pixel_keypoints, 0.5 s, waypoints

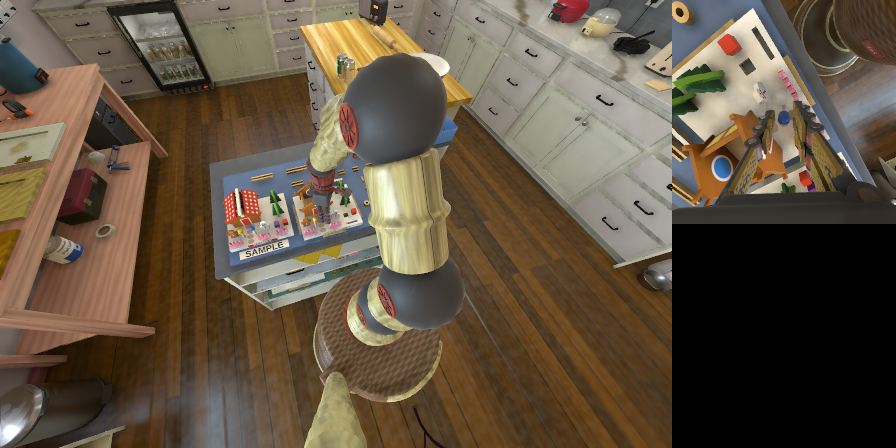R -40 -33 881, 0 52 86, -22 84 -50, 28. Base. Camera 836, 0 -50 -87

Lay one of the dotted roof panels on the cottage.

R488429443490457447488467453 B500499500
